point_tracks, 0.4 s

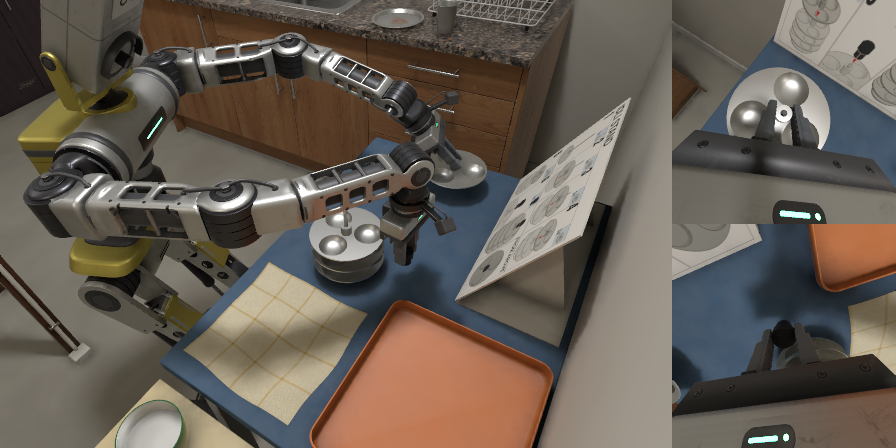R 135 55 860, 7 71 70, -62 58 -53, 30. L 284 -149 1053, 70 60 40, -21 70 -69, 21. Base. Camera 1569, -7 -71 -70
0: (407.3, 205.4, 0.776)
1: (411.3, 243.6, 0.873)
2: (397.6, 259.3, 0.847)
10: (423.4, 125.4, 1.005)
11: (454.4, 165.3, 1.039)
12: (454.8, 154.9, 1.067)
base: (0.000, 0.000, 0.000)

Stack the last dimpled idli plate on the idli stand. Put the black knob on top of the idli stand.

0: (393.7, 194.1, 0.691)
1: (395.7, 238.5, 0.788)
2: (387.4, 254.0, 0.763)
10: (398.3, 121.6, 0.925)
11: (433.3, 160.5, 0.970)
12: (433.2, 154.9, 0.985)
